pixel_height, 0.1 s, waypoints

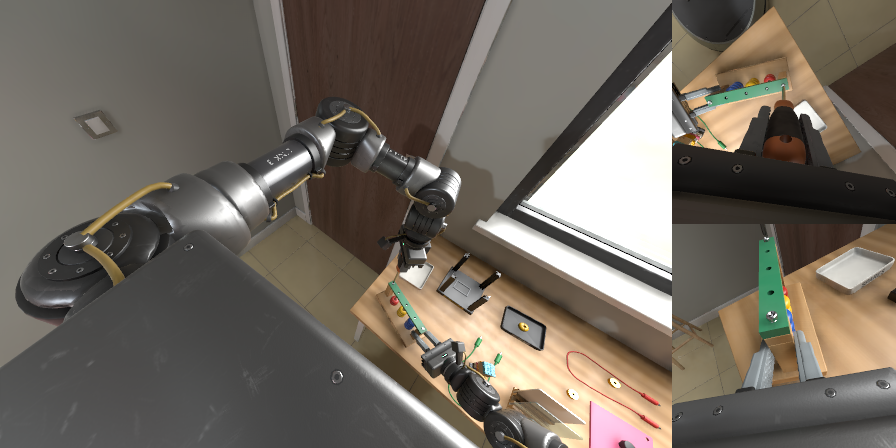R 272 796 175, -37 47 80, 91 0 42, 24. L 200 601 326, -1 100 0, 2 0 100, 32. Base. Camera 870, 0 79 62, 100 0 0

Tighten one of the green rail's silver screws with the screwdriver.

R418332074499500500494 L401263263500485500468 B500500500
